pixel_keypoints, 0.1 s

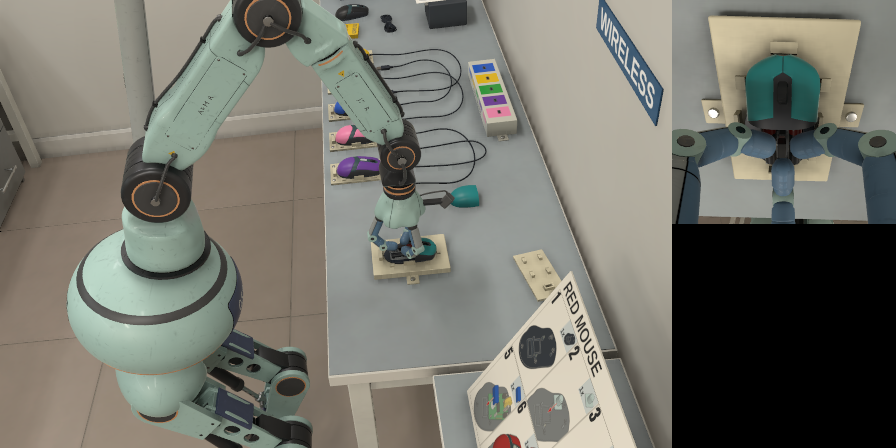R 128 50 1537, 8 75 66, -45 62 -65, 13, tips 0 -16 132, 12 7 132, -12 6 131. Camera 1083, -11 -75 -65

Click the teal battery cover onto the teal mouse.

R562467500568527501559545499t500499500i502501500m498502501
